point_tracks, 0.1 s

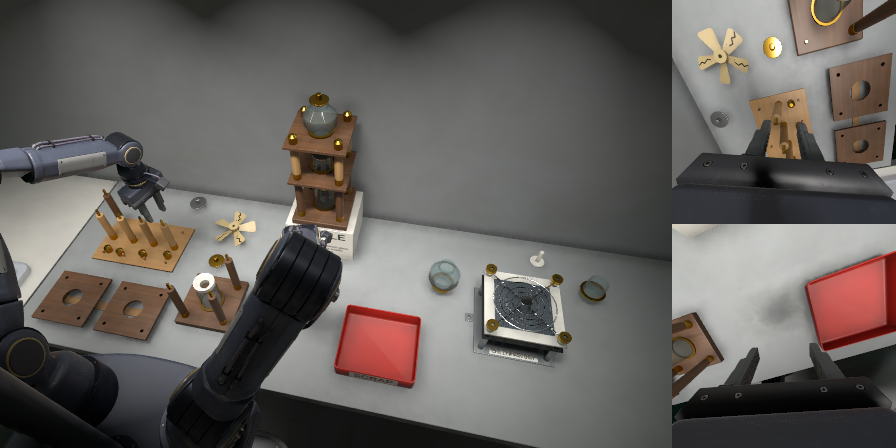R -65 178 1037, 2 64 77, 90 32 -29, 72. L -499 -32 1201, 2 65 76, -51 67 -55, 37. Base. Camera 1887, -2 -64 -77
0: (304.1, 269.8, 0.944)
1: (291.1, 290.7, 1.050)
2: (325.1, 305.0, 1.024)
10: (138.1, 180.1, 1.109)
11: (146.4, 218.3, 1.185)
12: (161.7, 204.8, 1.217)
base: (0.000, 0.000, 0.000)

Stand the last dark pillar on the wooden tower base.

0: (304.0, 269.7, 0.944)
1: (291.0, 290.6, 1.050)
2: (325.0, 304.9, 1.023)
10: (123.3, 172.8, 1.131)
11: (135.8, 212.1, 1.203)
12: (144.1, 196.4, 1.242)
